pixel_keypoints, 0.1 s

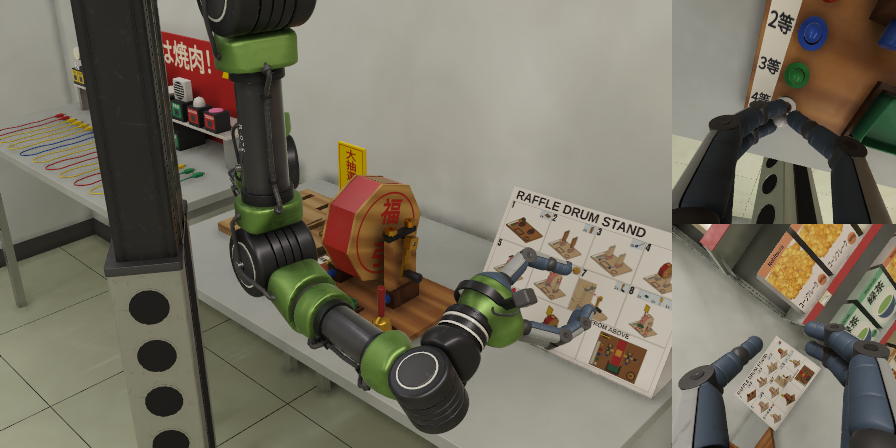R 290 85 937, 92 -15 36, 27 92 -30, 42, tips 0 -30 145, 12 29 147, -12 29 147. L -129 111 1756, 3 90 43, 84 21 -50, 4, tips 0 11 145, 12 -6 146, -12 -14 146. Base. Camera 905, -3 -90 -43

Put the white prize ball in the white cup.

R649628500723567499739633501t500500500i500500500m500501500 L442513502448584502443581501t500497499i500500500m500505498 B500500500
